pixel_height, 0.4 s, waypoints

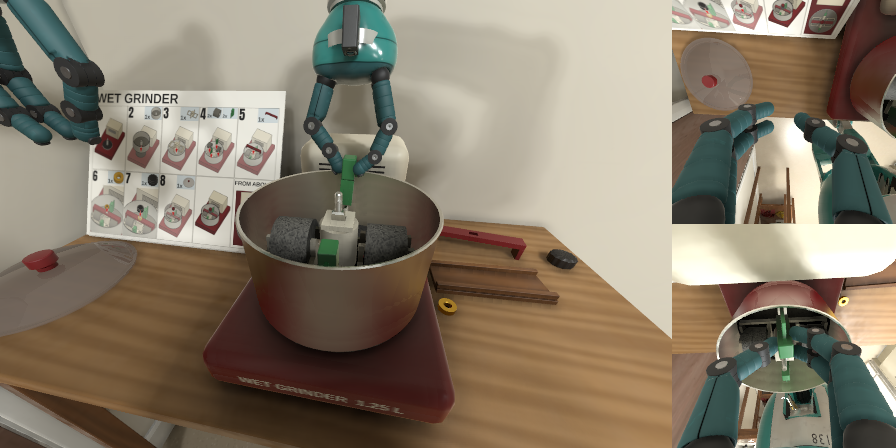R 15 82 274, -4 97 -25, 99 0 -16, 9, tips 0 -12 144, 12 14 146, -12 15 146. L -257 33 230, 0 100 1, 99 1 -17, 22, tips 0 20 146, 12 -19 147, -12 -19 146. Base. Head -2 32. Camera 276, 0 53 85, 100 0 0

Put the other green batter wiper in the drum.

R345178173499501494491t500529482i500474486m500476488 L064123244500500500499t500501500i500500500m500500500 B500500500
